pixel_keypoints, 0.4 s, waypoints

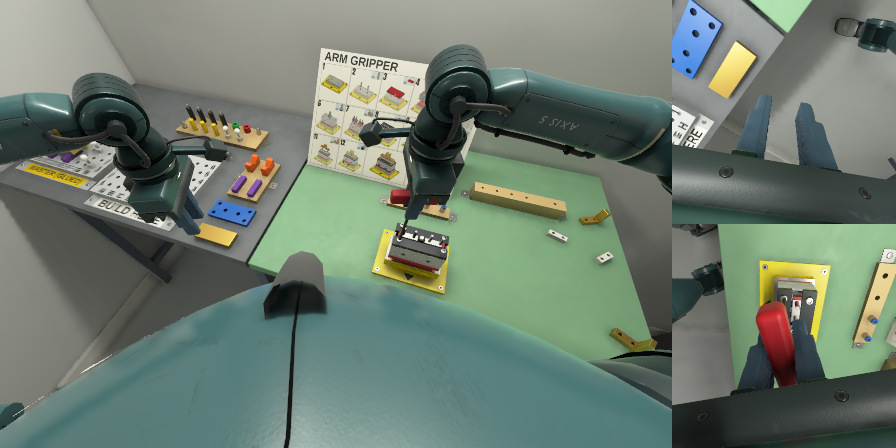R 129 -29 457, 0 57 82, 3 -82 57, 17. L -249 -6 466, 0 58 82, 11 81 -57, 24. Base. Head -6 55. Camera 559, 0 -58 -82

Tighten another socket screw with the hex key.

R593396513568480528576473495 L320418502 B500500500 E500500
